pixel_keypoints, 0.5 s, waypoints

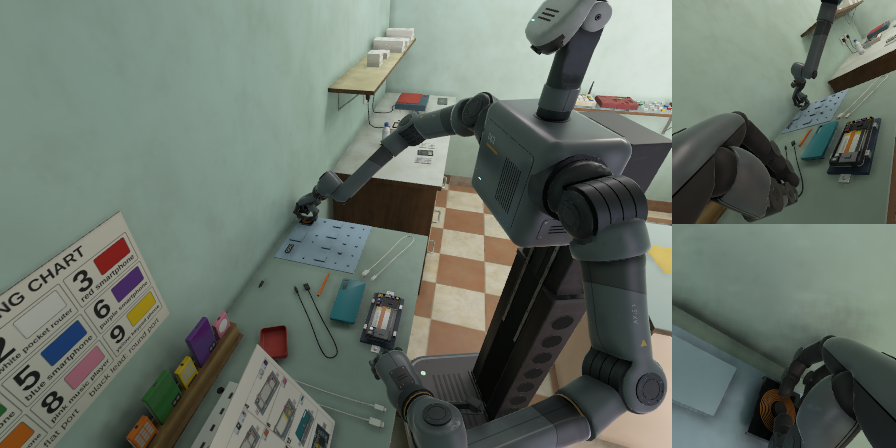R -118 -20 1448, 3 80 60, -88 -27 39, 7, tips 17 30 107, 25 63 109, 6 44 75, -13 40 67. L 119 317 749, -7 47 88, 40 82 -40, 0, tips 16 -41 123, 24 -52 125, 6 -51 124, -13 -52 121. Base. Camera 1687, -3 -80 -60

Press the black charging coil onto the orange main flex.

R468455500472493501469491498t500505500i500492500m500500500r500500501 L568710501556729499551710502t500498499i500502499m500501500r500500500 B500500500
